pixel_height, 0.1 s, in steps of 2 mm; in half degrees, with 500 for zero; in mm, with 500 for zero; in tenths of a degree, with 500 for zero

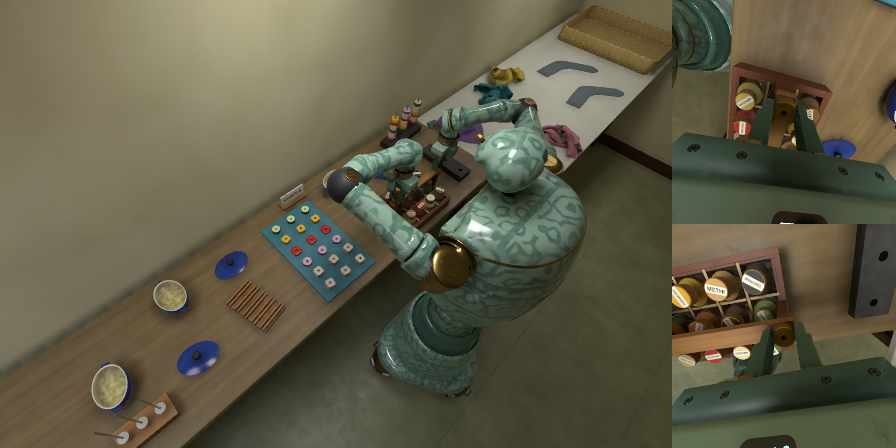R 406 940 946, 0 100 1, 69 0 72, 27. L 233 941 785, 0 100 -1, -70 1 71, 27. Base. Camera 1958, 2 82 58, 100 -2 0

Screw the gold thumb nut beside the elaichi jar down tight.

R437164509500554500474 L396196509500552499474 B500500500
